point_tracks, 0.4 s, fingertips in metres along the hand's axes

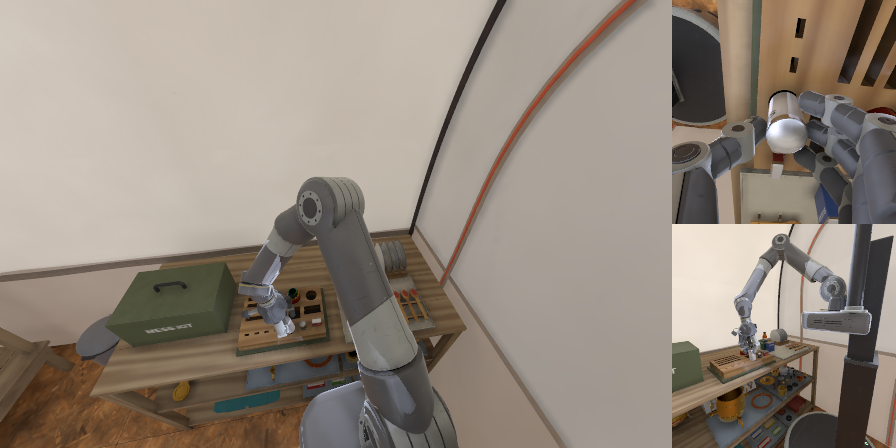R -195 371 853, 15 71 69, -25 -65 72, 35, tips 0 -28 175, 30 22 177, 0 30 179, -30 22 177. Base. Camera 960, 0 -76 -64
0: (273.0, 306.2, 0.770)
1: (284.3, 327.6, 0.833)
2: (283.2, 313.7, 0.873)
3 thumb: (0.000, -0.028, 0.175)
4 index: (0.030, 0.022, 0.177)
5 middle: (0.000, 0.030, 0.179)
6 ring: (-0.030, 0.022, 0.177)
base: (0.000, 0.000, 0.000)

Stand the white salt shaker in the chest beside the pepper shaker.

0: (280.9, 307.7, 0.786)
1: (287.2, 327.9, 0.852)
2: (286.3, 317.7, 0.882)
3 thumb: (0.000, -0.021, 0.173)
5 middle: (0.000, 0.020, 0.176)
6 ring: (-0.030, 0.023, 0.177)
